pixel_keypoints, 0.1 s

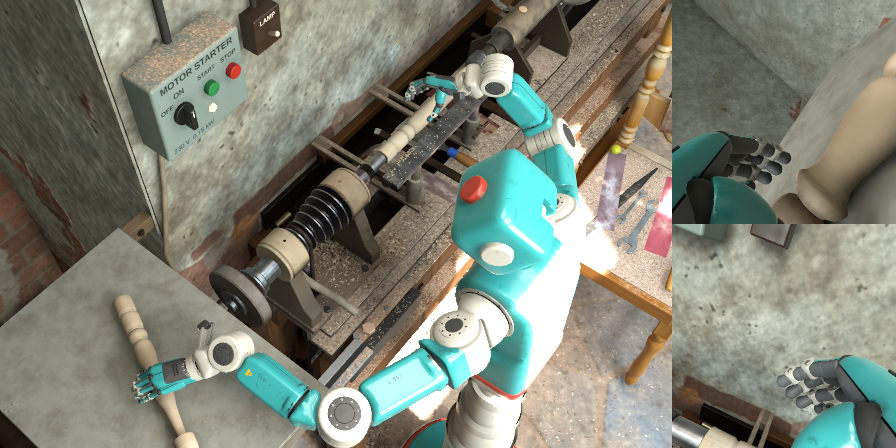R 159 -223 1502, -51 69 51, -67 -69 26, 50, tips 10 1 82, 14 60 83, 3 61 83, -8 61 81, -18 62 71. L -299 265 1289, -46 54 71, 85 2 53, 56, tips 10 6 82, 14 -60 83, 2 -60 83, -8 -60 80, -18 -60 72. Camera 1409, -2 -58 -81

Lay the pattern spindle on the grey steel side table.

R618251500593342500570310499t500500500i500499500m500500500r500500500l500500500 L342694501343736502294742499t501507497i500500499l499499500
